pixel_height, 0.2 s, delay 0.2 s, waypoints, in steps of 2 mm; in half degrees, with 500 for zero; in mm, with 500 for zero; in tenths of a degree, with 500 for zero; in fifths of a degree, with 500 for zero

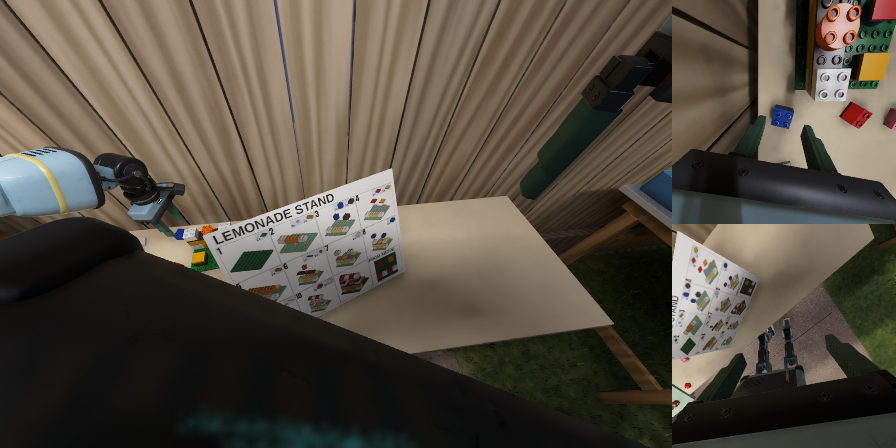R 223 125 123, 0 100 0, 94 0 -34, 110. L -492 535 417, -1 100 1, -2 1 -100, 50. Base. Head 20 52. Camera 1377, 0 79 62, 100 0 0

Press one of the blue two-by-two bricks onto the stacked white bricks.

R619196626500500500500 L173225416498502499500 B500501500
